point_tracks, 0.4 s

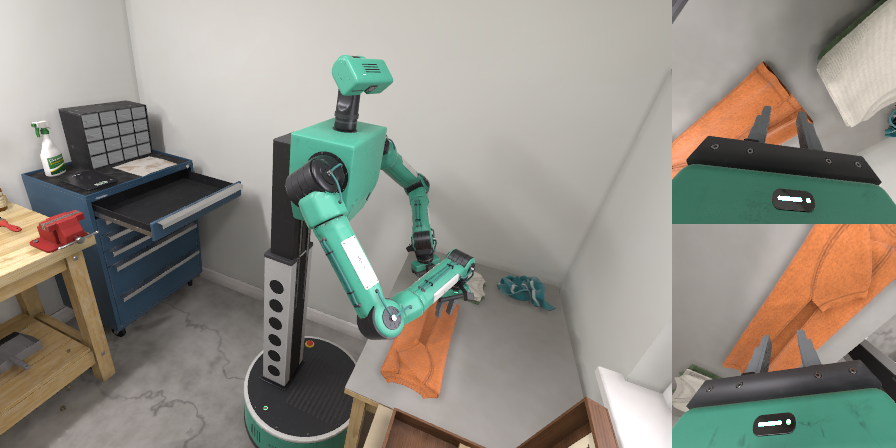R 375 306 1235, -10 88 47, -92 10 -38, 38. L 382 252 1460, 22 90 37, 93 -31 21, 38. Base. Camera 1740, 10 -88 -47
0: (451.6, 283.6, 1.179)
1: (449.4, 309.5, 1.247)
2: (436.0, 312.7, 1.224)
10: (424.3, 259.0, 1.416)
11: (434.2, 281.9, 1.466)
12: (421.8, 286.8, 1.454)
base: (0.000, 0.000, 0.000)

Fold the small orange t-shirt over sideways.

0: (460.4, 276.0, 1.230)
1: (456.1, 300.0, 1.303)
2: (446.9, 305.8, 1.269)
10: (424.5, 258.1, 1.417)
11: (430.0, 281.0, 1.476)
12: (420.0, 286.4, 1.449)
